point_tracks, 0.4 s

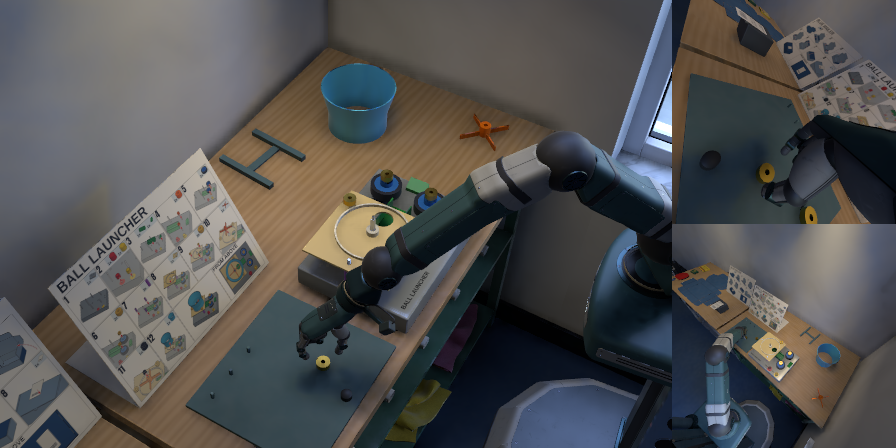R -26 243 1610, 0 68 74, -98 14 -12, 31, tips 15 15 124, 15 78 126, 6 44 74. Base. Camera 2249, 0 -68 -74
0: (320.3, 313.1, 1.521)
1: (334.3, 348.7, 1.613)
2: (308.0, 352.8, 1.607)
3: (0.015, 0.015, 0.124)
4: (0.015, 0.078, 0.126)
5: (0.006, 0.044, 0.074)
base: (0.000, 0.000, 0.000)

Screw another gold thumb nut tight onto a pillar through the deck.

0: (320.8, 314.2, 1.523)
1: (334.3, 349.7, 1.615)
2: (308.0, 353.7, 1.608)
4: (0.015, 0.079, 0.126)
